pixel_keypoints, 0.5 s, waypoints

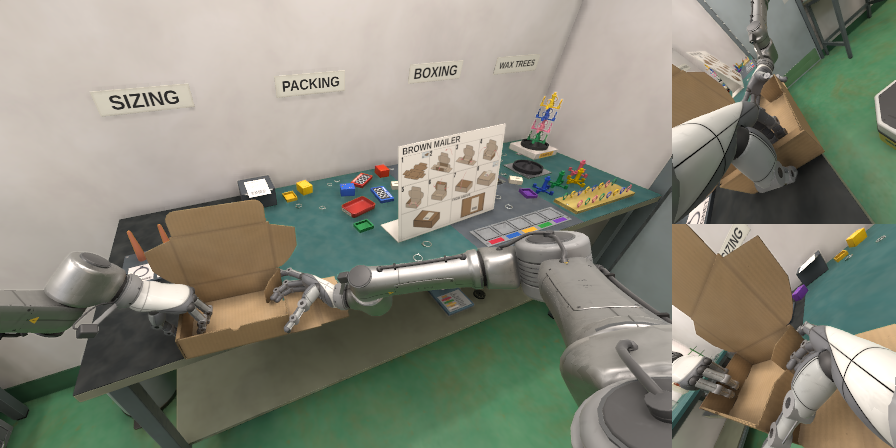R -141 191 731, -88 44 -15, -36 -44 82, 104, tips 7 -27 126, 25 144 111, 7 87 135, -7 88 131. L -328 235 678, 5 76 64, -95 24 -21, 31, tips 15 -26 133, 25 -73 135, 6 -73 134, -11 -46 58. Base. Head -23 37. Camera 1447, 0 -80 -60

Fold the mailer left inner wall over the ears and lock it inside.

R485585508446645509437597511t500504502i500498501m498500500r493502500 L332615519337671510368657515t498508501i501490501m500491501r500499521 B500500500
